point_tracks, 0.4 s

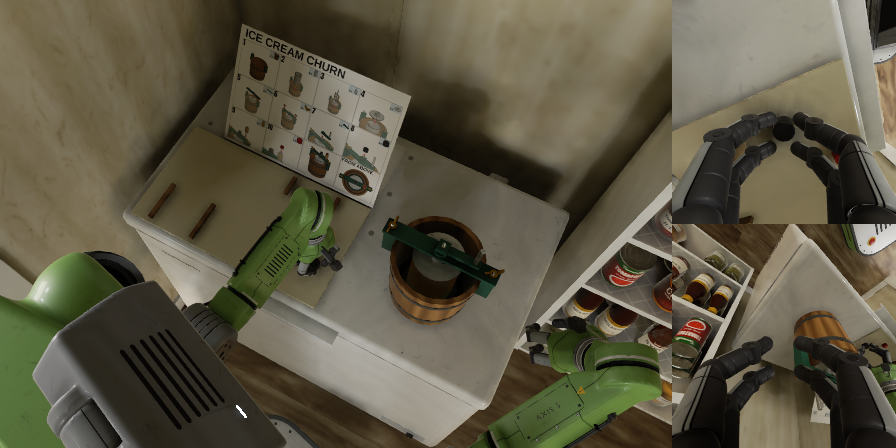R 372 196 1118, -9 -2 100, -98 18 -8, 22, tips 18 -19 147, 18 19 147, -18 19 147, -18 -19 147. L -49 82 1437, 0 43 90, -79 55 -26, 16, tips 19 16 147, 18 -16 147, -18 -16 147, -18 16 146. Base. Camera 1370, 0 -43 -90
0: (580.8, 350.4, 0.998)
1: (559.7, 333.2, 1.120)
2: (536.9, 337.7, 1.116)
3: (0.018, -0.019, 0.147)
4: (0.018, 0.019, 0.147)
5: (-0.018, 0.019, 0.147)
6: (-0.018, -0.019, 0.147)
10: (311.4, 237.8, 1.329)
11: (306.5, 264.2, 1.433)
12: (319.4, 255.1, 1.442)
13: (0.019, 0.016, 0.147)
14: (0.018, -0.016, 0.147)
15: (-0.018, -0.016, 0.147)
16: (-0.018, 0.016, 0.146)
base: (0.000, 0.000, 0.000)

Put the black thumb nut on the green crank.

0: (580.7, 350.1, 0.999)
1: (559.7, 332.9, 1.120)
2: (537.0, 337.4, 1.116)
10: (311.6, 240.3, 1.339)
11: (306.4, 266.2, 1.443)
12: (319.6, 257.3, 1.453)
13: (0.019, 0.017, 0.147)
